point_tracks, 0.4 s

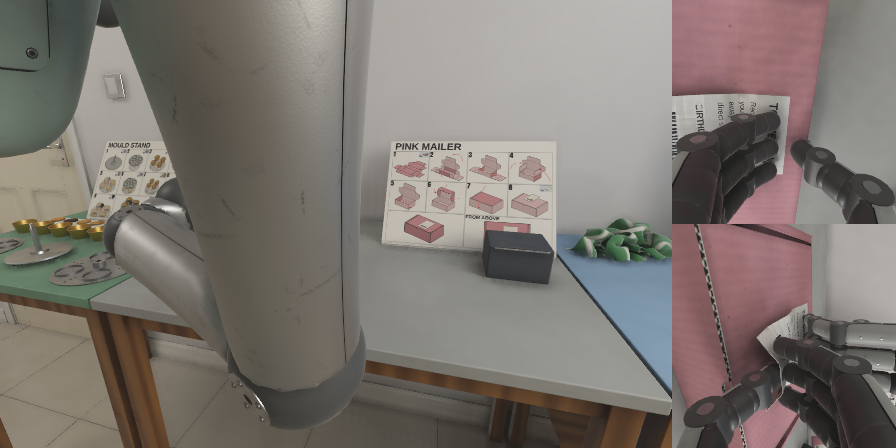R -148 22 690, 27 22 94, 13 -97 19, 0, tips 0 -8 145, 23 1 146, 0 6 146, -23 0 146. L -114 -3 785, 6 91 40, 30 -40 87, 9, tips 0 14 145, 23 -12 146, 0 -12 146, -23 -12 146. Base. Camera 1121, -2 -95 -31
0: (230.2, 220.7, 0.577)
1: (262.2, 238.5, 0.688)
2: (263.9, 228.9, 0.692)
3: (0.000, -0.008, 0.145)
4: (0.023, 0.001, 0.146)
5: (0.000, 0.006, 0.146)
6: (-0.023, 0.000, 0.146)
10: (279.9, 171.5, 0.737)
11: (288.8, 219.1, 0.797)
12: (283.6, 224.0, 0.772)
13: (0.000, 0.014, 0.145)
14: (0.023, -0.012, 0.146)
15: (0.000, -0.012, 0.146)
16: (-0.023, -0.012, 0.146)
base: (0.000, 0.000, 0.000)

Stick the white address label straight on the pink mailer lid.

0: (230.2, 220.7, 0.577)
1: (262.2, 238.5, 0.688)
2: (263.9, 229.0, 0.692)
3: (0.000, -0.003, 0.143)
4: (0.023, 0.000, 0.145)
5: (0.000, -0.001, 0.143)
6: (-0.023, -0.001, 0.145)
10: (276.5, 173.2, 0.724)
11: (286.0, 221.2, 0.785)
12: (280.3, 226.6, 0.759)
13: (0.000, 0.015, 0.145)
14: (0.023, -0.013, 0.146)
15: (0.000, -0.014, 0.147)
16: (-0.023, -0.014, 0.147)
